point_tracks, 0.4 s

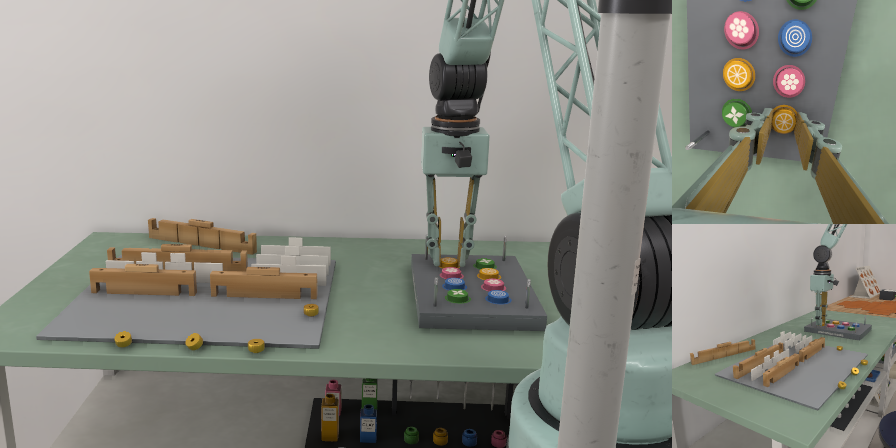R 221 55 1453, 0 96 29, -100 -2 6, 34. Base. Camera 530, 0 -96 -29
0: (451.2, 191.7, 1.419)
1: (462.4, 251.6, 1.452)
2: (434.4, 251.1, 1.455)
base: (0.000, 0.000, 0.000)

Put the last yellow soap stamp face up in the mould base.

0: (451.2, 191.8, 1.419)
1: (465.1, 251.7, 1.452)
2: (431.8, 251.1, 1.455)
